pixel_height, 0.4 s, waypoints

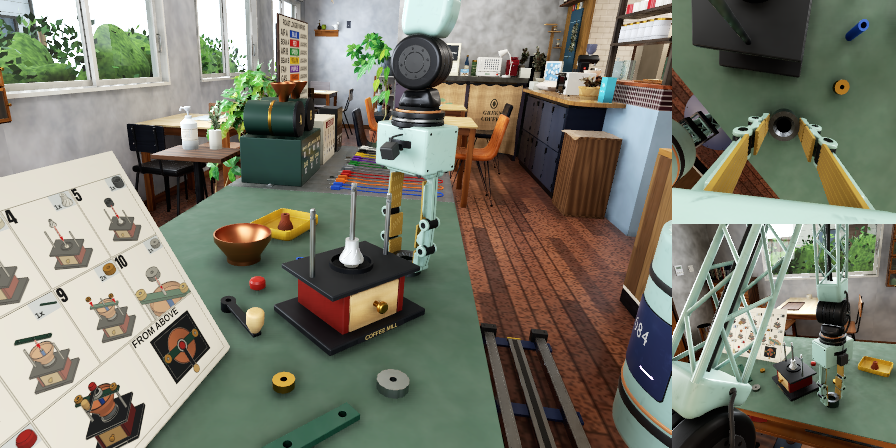R 142 339 798, 0 100 0, -61 0 79, 57. Camera 380, 1 34 94, 100 -2 0

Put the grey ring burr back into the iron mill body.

R402180188500500500490
